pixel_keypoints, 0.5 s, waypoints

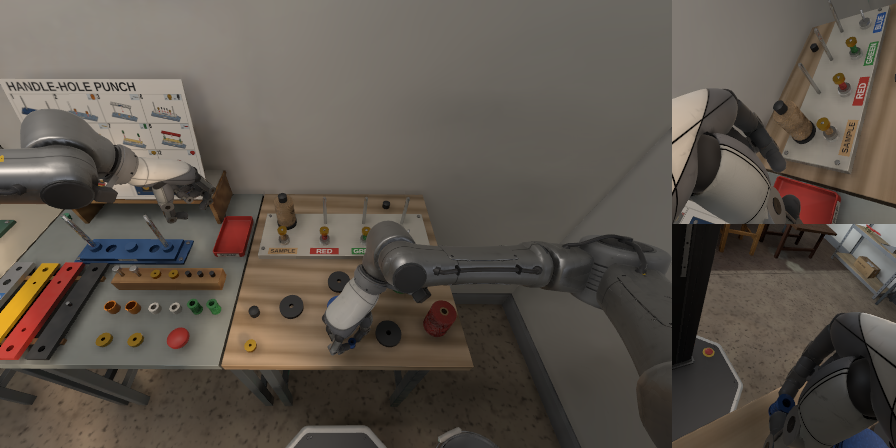R 32 245 581, 8 74 66, -82 42 -38, 3, tips 17 37 122, 19 64 123, 7 48 70, -11 46 62. L -299 -24 594, 0 67 74, -71 53 -47, 12, tips 16 -31 122, 18 -71 123, 7 -47 80, -11 -43 71. Base. Head 0 48. Camera 649, 0 -67 -74

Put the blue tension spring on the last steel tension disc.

R546518564547576548541580556t500505499i500496498m500500500r500500500 L333412500350488497366475502t500500500i500500500m499500500r500500499 B500500500
